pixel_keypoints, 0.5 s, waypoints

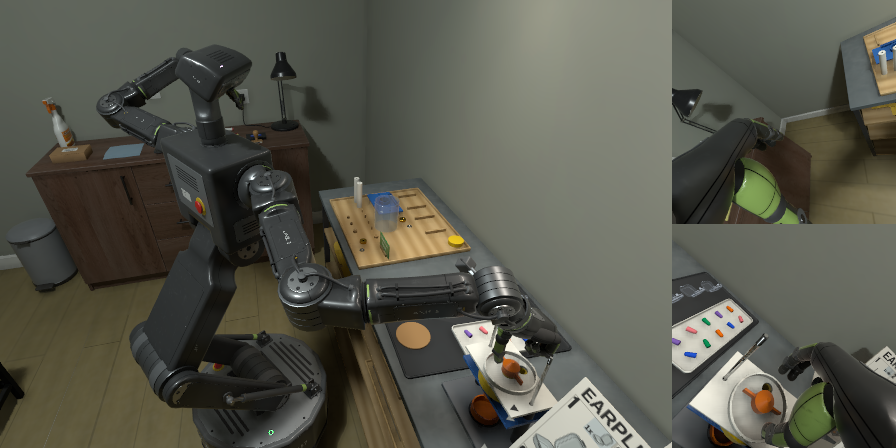R 342 241 728, 2 84 54, 95 -19 25, 62, tips 15 9 124, 24 86 125, 6 86 126, -10 40 66, -22 39 60. L -416 -437 1476, 3 84 55, -73 39 -56, 96, tips 15 12 123, 21 -106 124, 4 -106 125, -13 -107 122, -28 -104 102. Base. Camera 815, -3 -84 -55

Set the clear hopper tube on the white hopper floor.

R696561468652649465705625478t500479499i500520498m500521500r500501500l501500500 L386280500 B500500500
